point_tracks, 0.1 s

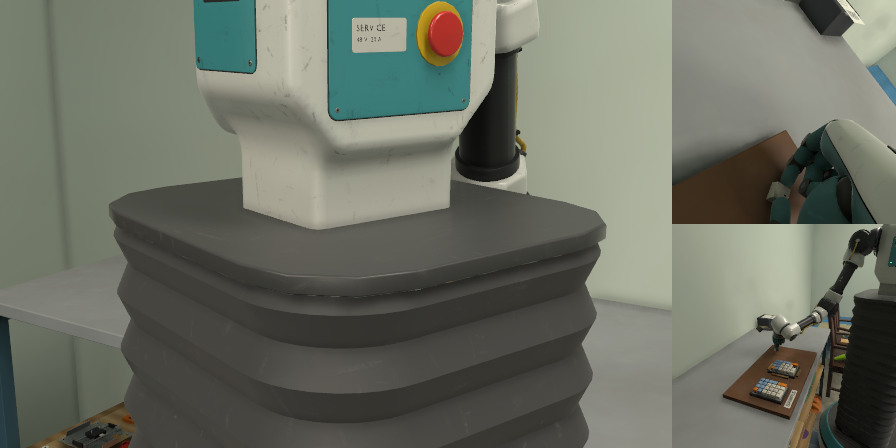R 177 163 1344, 0 97 23, 100 1 -6, 4, tips 17 32 107, 18 58 109, 7 43 72, -10 40 64, -22 40 58. Base. Camera 485, -1 -97 -22
0: (452.4, 254.0, 1.316)
1: (442.5, 329.4, 1.345)
2: (458.2, 329.6, 1.343)
3: (0.017, 0.032, 0.107)
4: (0.018, 0.058, 0.109)
5: (0.007, 0.043, 0.072)
6: (-0.010, 0.040, 0.064)
7: (-0.022, 0.040, 0.058)
base: (0.000, 0.000, 0.000)

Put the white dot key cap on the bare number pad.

0: (450.0, 247.6, 1.313)
1: (440.6, 323.5, 1.340)
2: (455.1, 323.4, 1.340)
3: (0.017, 0.033, 0.106)
4: (0.018, 0.056, 0.107)
5: (0.006, 0.043, 0.072)
7: (-0.021, 0.040, 0.058)
